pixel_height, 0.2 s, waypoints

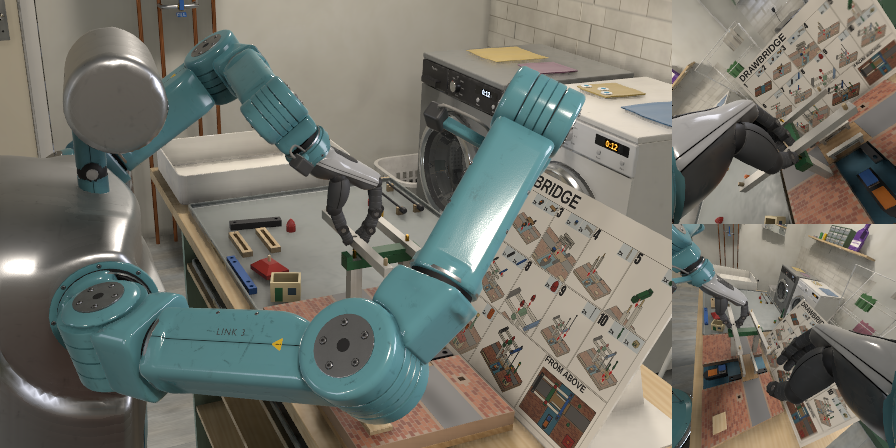R 150 380 880, -35 93 15, 40 0 92, 30, tips 15 24 124, 21 69 125, 4 69 125. L 34 479 1085, 6 100 0, -90 5 -43, 8, tips 15 -33 124, 22 -56 126, 4 -57 125. Base. Camera 673, 0 39 92, 100 -1 0

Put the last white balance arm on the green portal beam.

R461228292500500500499t500500500i500500500m500500500 L356240183500500500492t502485495i498511496m500506497 B500500500
